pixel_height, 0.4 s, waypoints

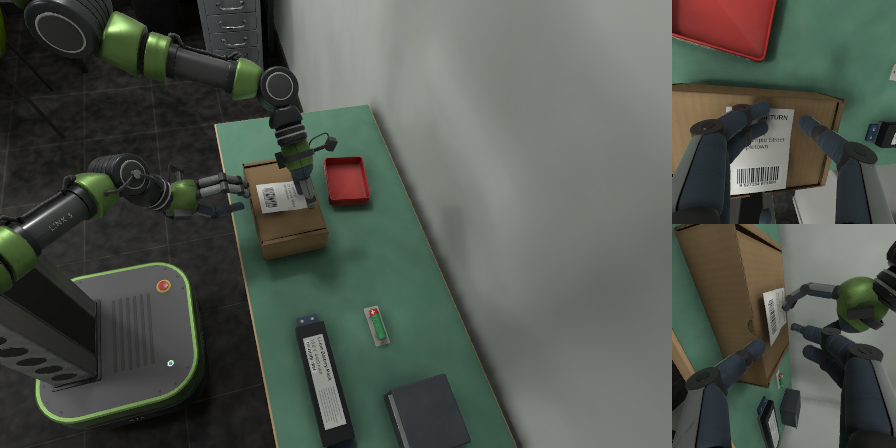R -123 758 502, 92 28 28, 27 -96 8, 39, tips 0 -29 146, 12 28 147, -12 27 146. L 19 777 533, 23 96 -14, 28 -20 -94, 31, tips 0 24 146, 12 -23 147, -12 -24 147. Base. Camera 876, 9 86 51, 99 -10 0

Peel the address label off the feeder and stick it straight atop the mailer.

R217211154500500500501t500500500i500500500m500500500 L292198092499500500510t500500500i500500500m500481503 B500500500
